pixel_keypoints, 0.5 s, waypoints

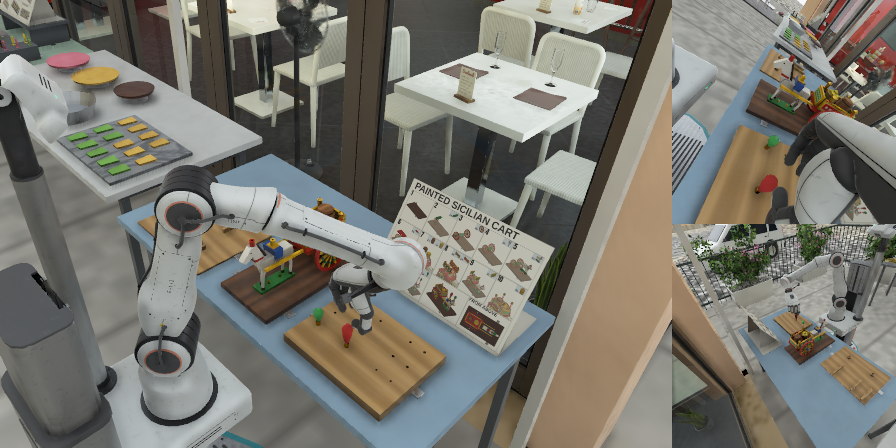R 32 223 1316, -3 82 58, -50 -51 70, 21, tips 23 36 155, 24 96 156, 9 62 105, -14 57 94, -30 55 85. Base. Camera 1048, 3 -81 -59

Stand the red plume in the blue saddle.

R514603519515666520508653516t500500500i500500500m500500500r500500500l500500500 B500500500
